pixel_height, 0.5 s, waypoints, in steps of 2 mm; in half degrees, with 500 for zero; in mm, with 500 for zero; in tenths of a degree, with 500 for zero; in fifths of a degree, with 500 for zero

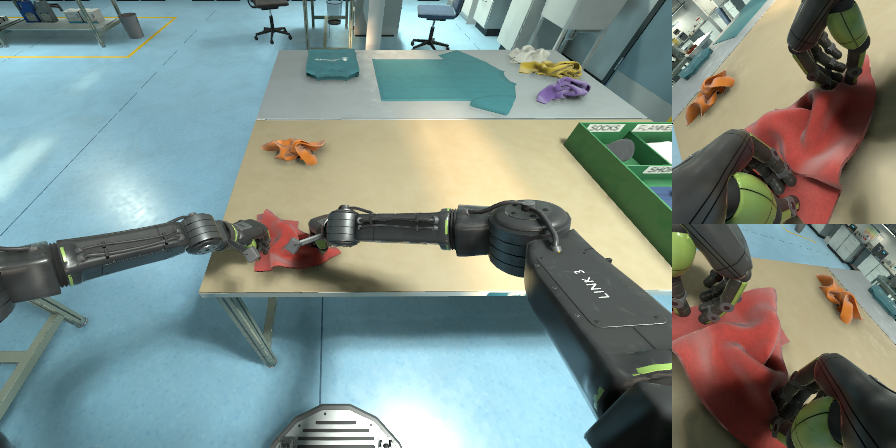R -40 621 435, 0 100 0, -40 0 92, 4, tips 16 39 123, 21 59 126, 4 57 125, -12 52 122, -28 55 109. L -200 623 420, 0 100 0, -45 0 -89, 8, tips 15 -36 125, 22 -59 126, 4 -59 126, -13 -59 122, -28 -61 109. Base. Head 0 50. Camera 1440, 0 77 64, 100 0 0

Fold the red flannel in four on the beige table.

R336259408499520499502t500498501i500500500m500499500r500500500l500499500 L269262407499500500502t500502500i500500500m501500500r500500500l500500500 B500500500 E496501
